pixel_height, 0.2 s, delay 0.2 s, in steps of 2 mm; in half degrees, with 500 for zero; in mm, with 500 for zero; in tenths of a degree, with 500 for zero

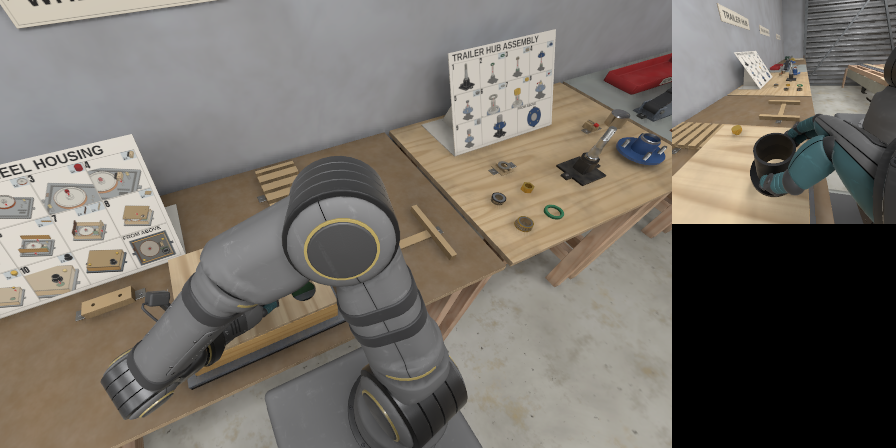R -154 530 263, -16 68 71, 98 1 21, 44, tips 13 10 104, 18 67 105, 3 67 105. Base. Camera 1484, 0 78 63, 100 0 0

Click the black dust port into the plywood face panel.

R296280467500540500485t501527495i500483497m501492498 B500500500
